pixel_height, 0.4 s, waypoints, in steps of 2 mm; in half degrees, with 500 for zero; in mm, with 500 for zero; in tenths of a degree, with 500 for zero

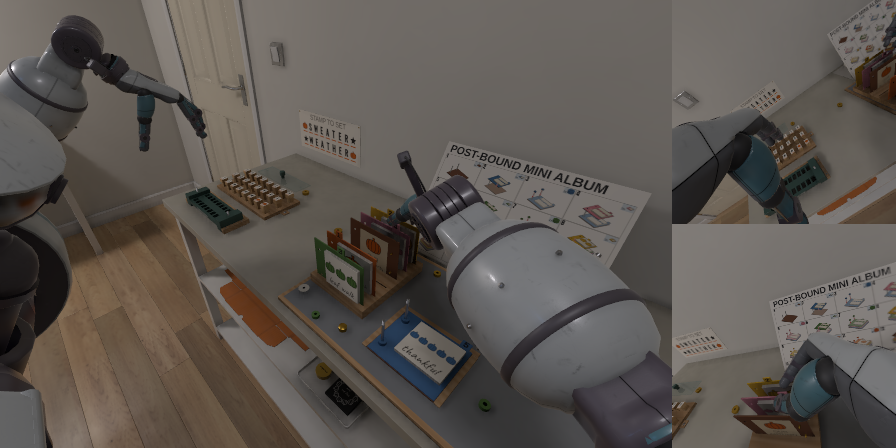R 128 387 602, -48 66 58, 81 8 58, 4, tips 21 41 153, 24 75 155, 8 54 93. L -423 270 823, 0 100 0, -76 0 -65, 119, tips 21 14 152, 30 -130 154, 6 -130 154. Base. Camera 1353, -2 55 83, 100 3 0

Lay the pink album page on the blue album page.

R400215479502516510499t500500500i500501500m501500500 L173137542
